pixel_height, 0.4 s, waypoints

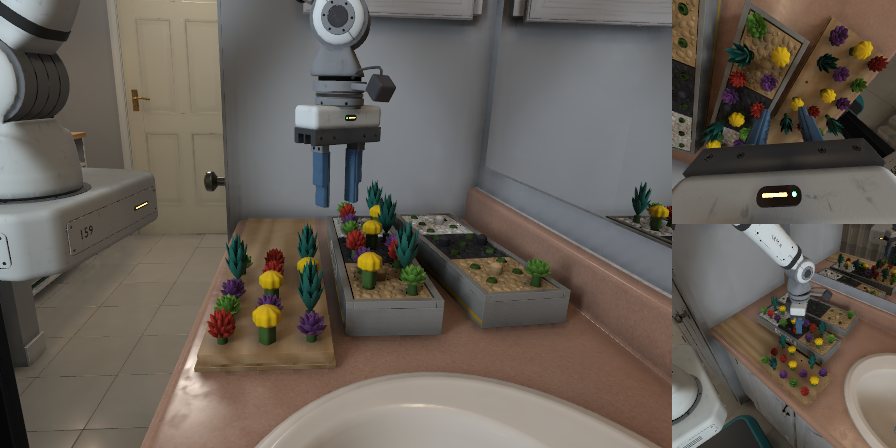R 5 142 625, 0 100 0, -79 0 -62, 40. Base. Camera 302, 1 28 96, 100 -2 0

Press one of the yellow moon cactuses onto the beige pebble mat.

R308216125500492500500 B500500500
